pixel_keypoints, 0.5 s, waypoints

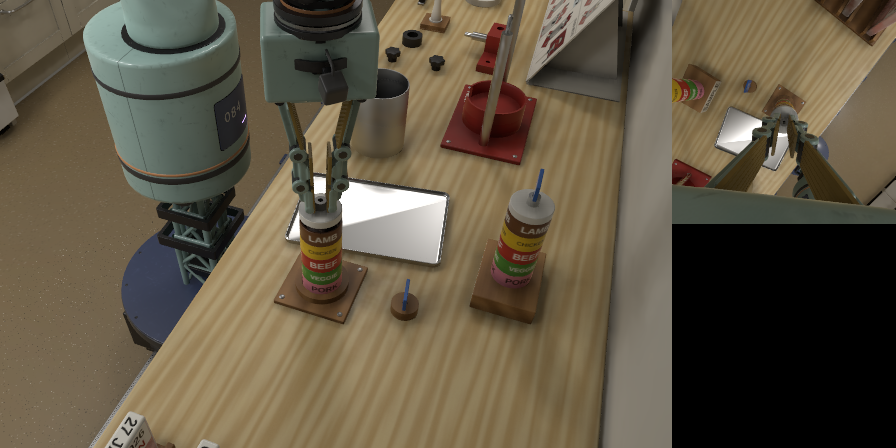R -20 -41 805, -1 71 71, -100 5 -6, 15. Camera 734, 1 -70 -71

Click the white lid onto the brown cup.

R482343506494455505473457506
